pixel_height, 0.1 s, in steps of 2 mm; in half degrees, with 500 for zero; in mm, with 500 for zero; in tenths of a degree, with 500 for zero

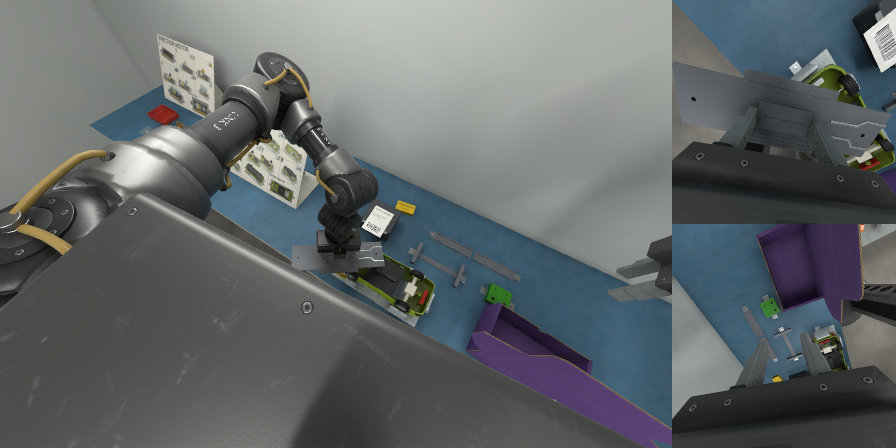R 509 397 103, 0 100 -1, -70 0 -71, 45. L 5 629 248, -1 100 0, 100 1 6, 71. Base. Camera 1617, 0 87 49, 100 0 0

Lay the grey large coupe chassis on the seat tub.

R624282610500500500500 L355260499500531500490 B500500500
